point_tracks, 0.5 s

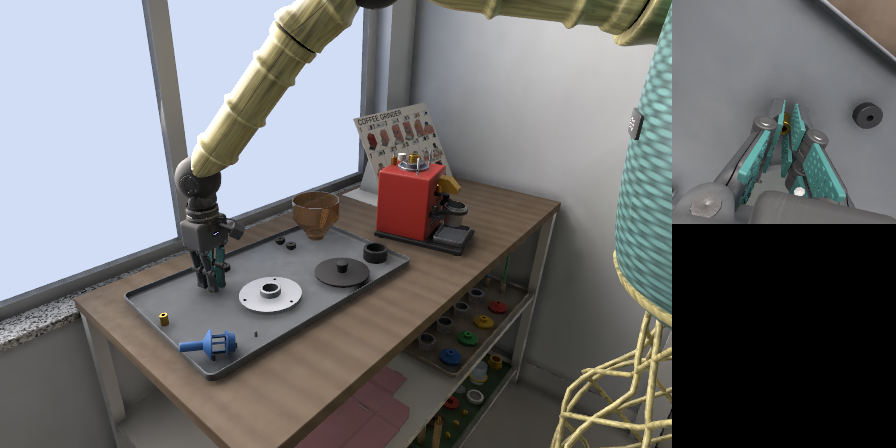R -269 120 965, -1 91 42, 48 -37 80, 9. Base. Camera 1327, 1 -91 -42
0: (203.9, 228.6, 0.914)
1: (205.4, 282.0, 0.953)
2: (215.0, 275.6, 0.976)
base: (0.000, 0.000, 0.000)

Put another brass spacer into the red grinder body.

0: (207.0, 219.6, 0.911)
1: (209.9, 272.6, 0.954)
2: (216.5, 268.4, 0.970)
